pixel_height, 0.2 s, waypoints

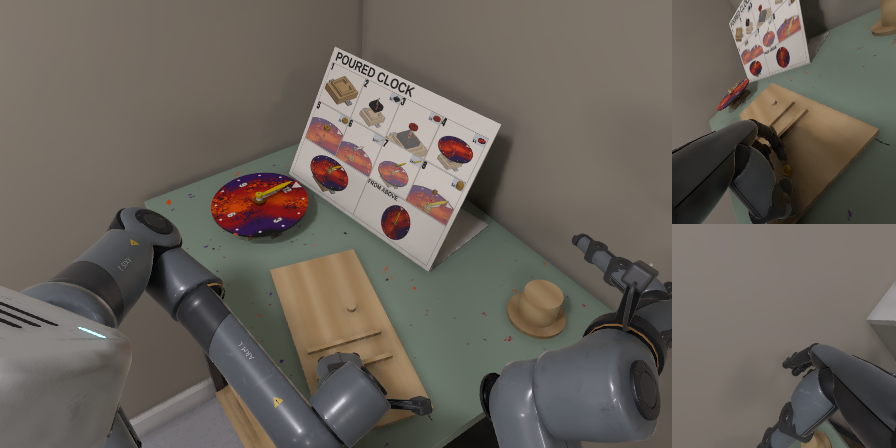R 319 430 411, 5 16 99, 97 21 -9, 96, tips 17 -13 122, 29 106 123, 6 107 125, -18 107 121. L 10 773 430, -1 100 -1, 15 0 -99, 12, tips 18 -26 107, 26 -66 109, 6 -44 75, -13 -40 66. Camera 783, -1 68 73, 100 1 0

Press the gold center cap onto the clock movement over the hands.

R635254353500499500500t500500500 L348405005500499500501t499500500i500500500m500500499r500500500
